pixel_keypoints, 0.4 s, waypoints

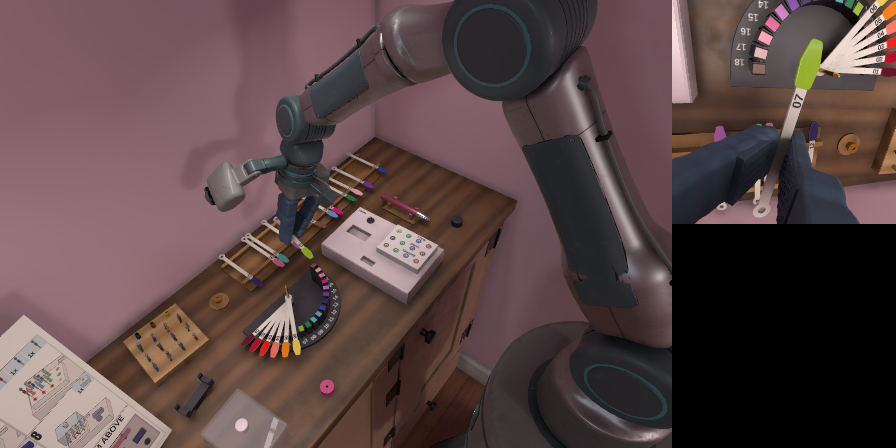R -94 21 872, -18 77 61, -78 26 -56, 7. Camera 768, -6 -68 -73

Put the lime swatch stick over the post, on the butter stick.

R465518410456589415445592420
